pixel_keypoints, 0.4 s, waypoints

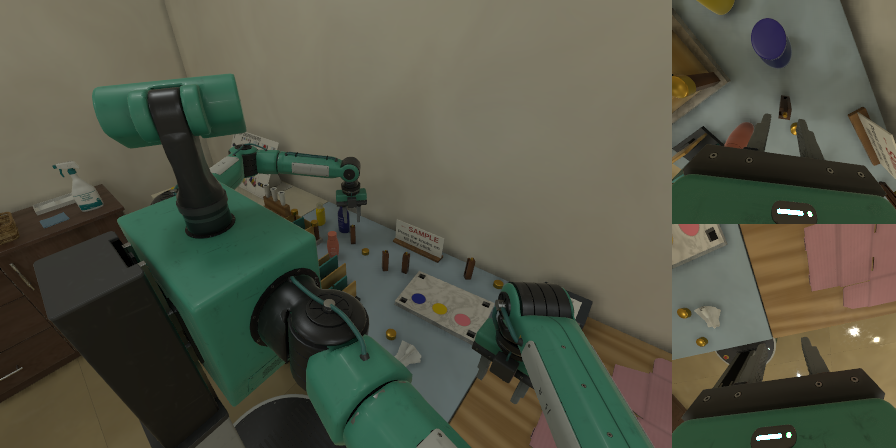R 297 291 557, 6 82 57, 68 38 -62, 50. L 62 -19 1182, 6 82 57, 100 -7 -1, 38. Base. Camera 772, -6 -82 -56

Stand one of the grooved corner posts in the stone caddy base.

R679677500 L515468526523505525508508525 B500500500
